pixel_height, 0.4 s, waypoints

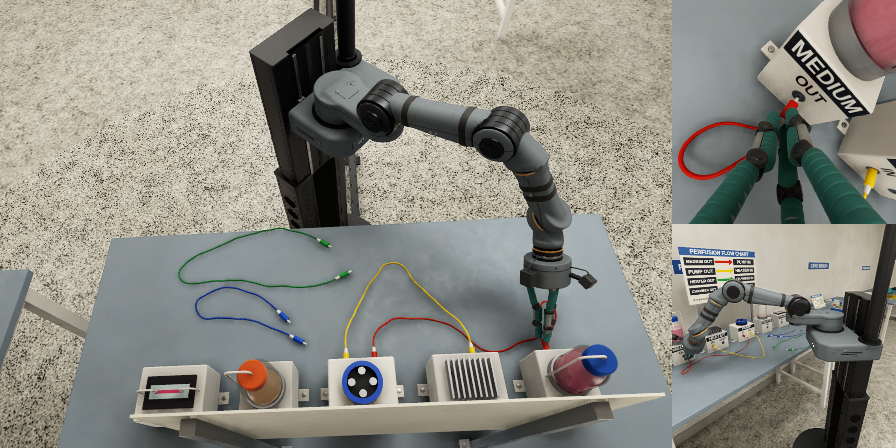R 457 1064 299, 6 71 -70, -3 -70 -71, 10. Base. Camera 1122, -4 86 50, 100 5 0

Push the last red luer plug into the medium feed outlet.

R544338058499500500491
